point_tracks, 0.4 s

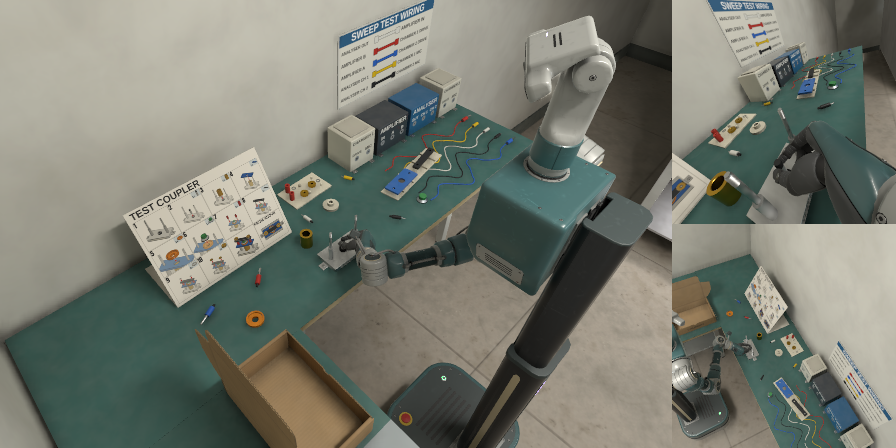R 26 52 1407, -66 3 75, 60 -58 55, 1, tips 15 35 125, 16 59 126, 6 45 65, -10 42 58, -22 41 52. Base. Camera 1113, 0 -69 -72
0: (371.9, 239.9, 1.317)
1: (341.4, 242.1, 1.401)
2: (345.5, 237.9, 1.413)
3: (0.015, 0.035, 0.125)
4: (0.016, 0.059, 0.126)
5: (0.006, 0.045, 0.065)
6: (-0.010, 0.042, 0.058)
7: (-0.022, 0.041, 0.052)
base: (0.000, 0.000, 0.000)

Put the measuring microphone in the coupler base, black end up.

0: (371.9, 241.1, 1.321)
1: (341.6, 243.1, 1.405)
2: (345.5, 239.2, 1.416)
3: (0.016, 0.044, 0.122)
4: (0.016, 0.052, 0.123)
6: (-0.010, 0.043, 0.057)
7: (-0.021, 0.040, 0.053)
